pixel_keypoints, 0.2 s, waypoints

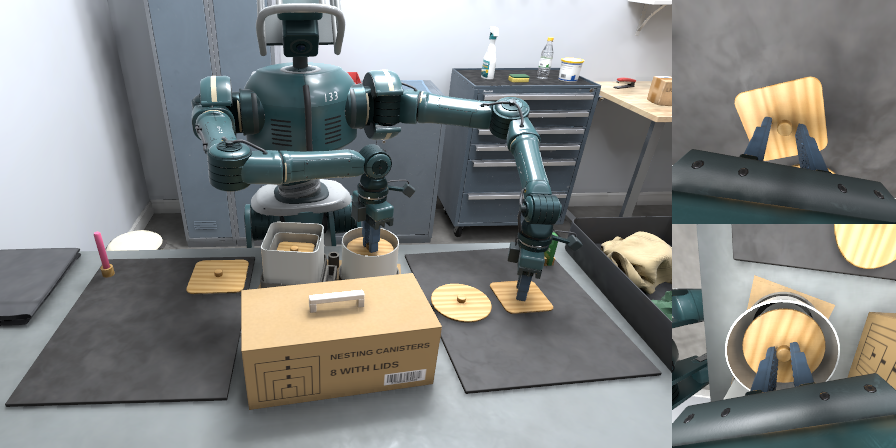R 81 48 1105, 0 87 49, 44 44 -78, 19. L 428 152 1079, 0 87 49, -33 46 -82, 34. Base. Camera 696, 0 -87 -49

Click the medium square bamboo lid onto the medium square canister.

R535460498530523496536532502 L695532499683608499683588499 B500500500
